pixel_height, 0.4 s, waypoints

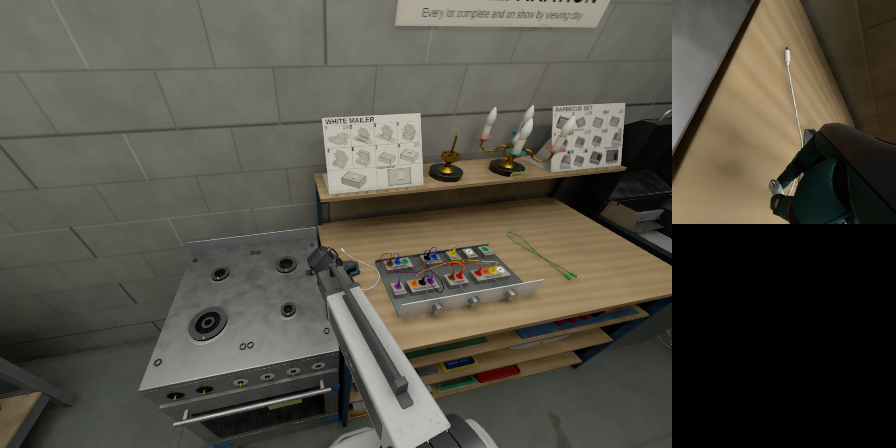R 64 766 601, 44 85 -29, 34 14 93, 0, tips 12 41 123, 16 61 122, 6 34 72, -8 29 64, -17 31 57. Base. Camera 825, 0 61 79, 100 0 0

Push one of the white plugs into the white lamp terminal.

R357302048502544484500t505519492i502486496m500500499r499500498l501500500 B500500500
